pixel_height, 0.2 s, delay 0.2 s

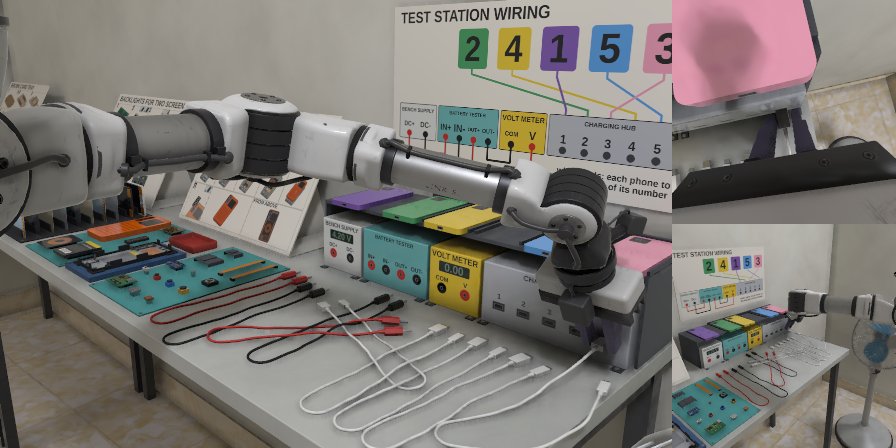R 332 364 739, 37 86 34, 69 0 -73, 22. Camera 407, 0 27 96, 100 1 0

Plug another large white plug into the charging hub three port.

R597331053500500500500
